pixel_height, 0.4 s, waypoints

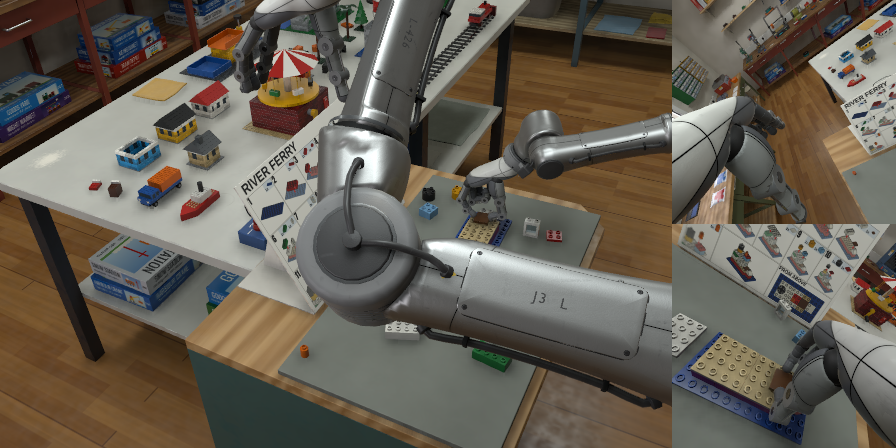R 262 898 1187, 0 99 -13, -87 7 49, 14, tips 16 30 122, 18 71 123, 7 49 68, -11 46 60. L -65 358 765, 0 100 0, 91 0 -42, 104, tips 9 10 133, 25 -112 135, 6 -113 135, -11 -113 131. Base. Camera 957, -4 60 80, 100 6 0

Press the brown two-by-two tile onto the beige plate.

R482217055500500500486t501507498i501494498m500499501r500500500 L301081599 B500500500
